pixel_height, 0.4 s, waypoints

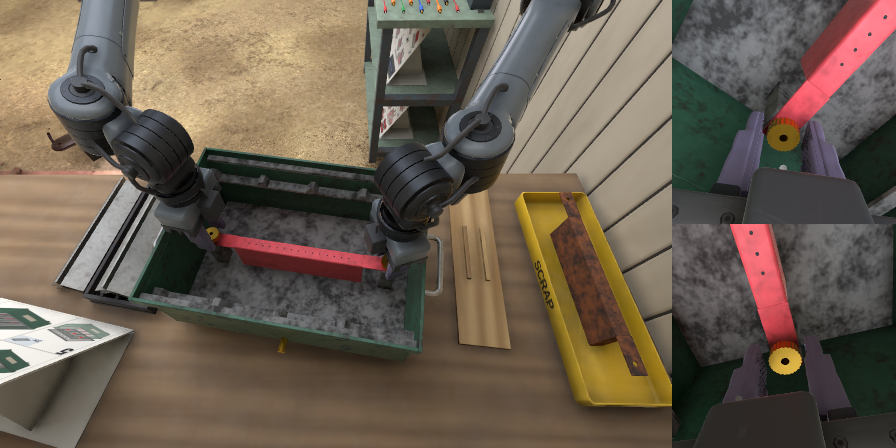R -224 510 290, 0 100 -1, -23 -1 -97, 34. L 83 511 236, 0 100 0, -30 0 95, 34. Base. Camera 640, -1 86 51, 100 1 0

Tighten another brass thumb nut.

R210232130501404500500 L389260129499404500500
